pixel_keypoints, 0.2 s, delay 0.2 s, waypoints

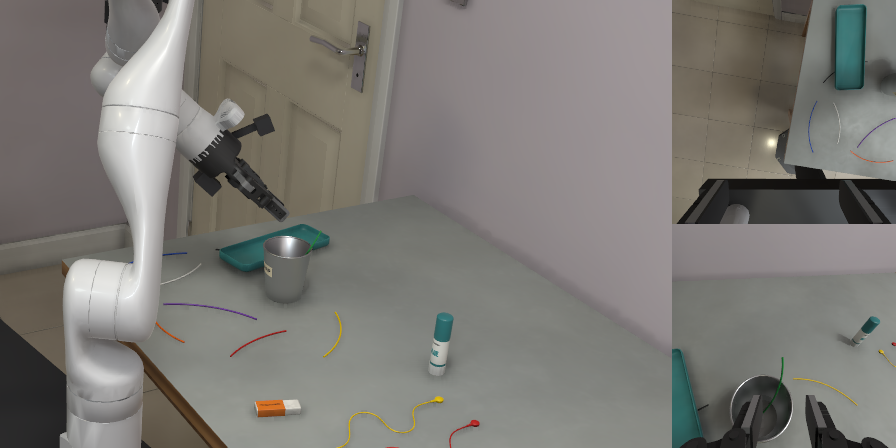R -100 -31 1751, 68 64 37, 23 29 -93, 37. L -327 -251 1838, -10 90 42, 69 37 -63, 85. Camera 1691, 10 -90 -42

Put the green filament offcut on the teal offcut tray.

R387422514446479508450493510 L303163500320285500283257500
